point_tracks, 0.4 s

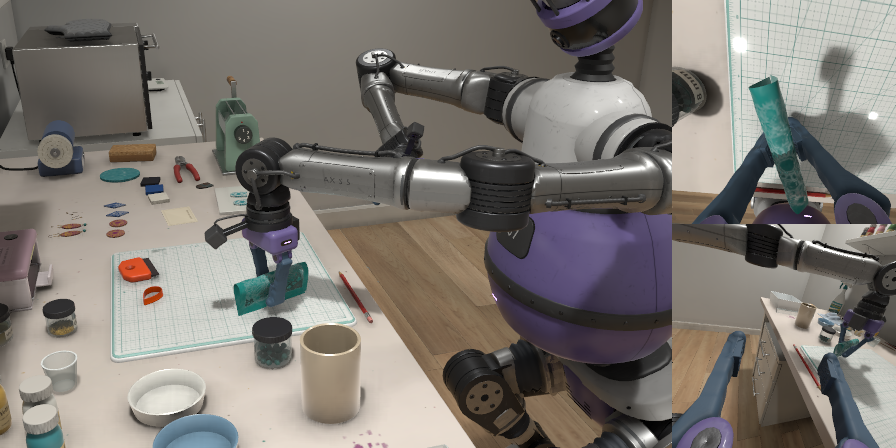R 122 -50 1263, -4 46 -89, -100 -1 4, 85. L -98 109 1108, 0 92 39, -62 -30 72, 2. Camera 570, 0 -92 -39
0: (401.5, 167.8, 1.370)
1: (434.6, 194.7, 1.261)
2: (374.6, 194.0, 1.265)
10: (267.9, 222.3, 1.061)
11: (267.2, 291.5, 1.116)
12: (275.1, 296.9, 1.100)

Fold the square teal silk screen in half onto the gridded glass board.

10: (267.9, 220.8, 1.060)
11: (266.4, 289.7, 1.116)
12: (275.8, 296.0, 1.098)
